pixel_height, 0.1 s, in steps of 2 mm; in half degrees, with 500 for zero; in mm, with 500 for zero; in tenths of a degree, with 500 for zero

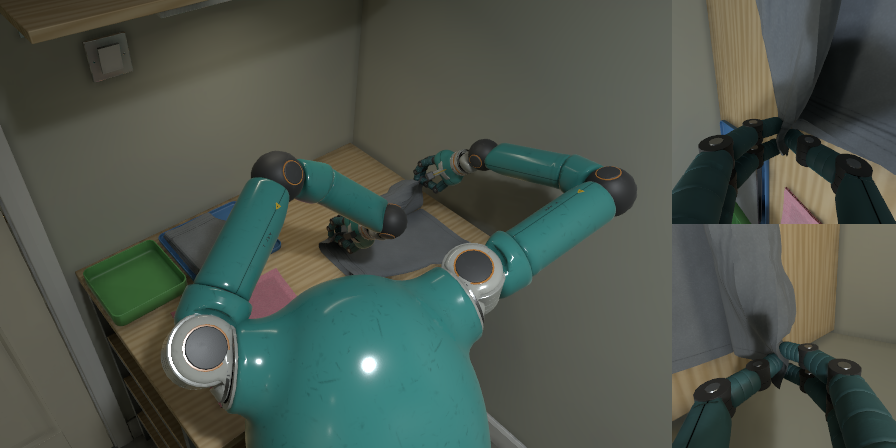R 264 891 1169, -44 71 55, -45 -70 55, 0, tips 0 -9 145, 12 3 147, -12 4 147. L 43 948 997, -44 71 55, 45 70 -56, 0, tips 0 8 145, 12 -9 147, -12 -8 147. Base. Camera 1820, 3 67 74, 100 -4 0

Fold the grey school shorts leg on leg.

R418171470500500500501t500523487i500482490m500481490 L335233437t500476486i500520490m500520489
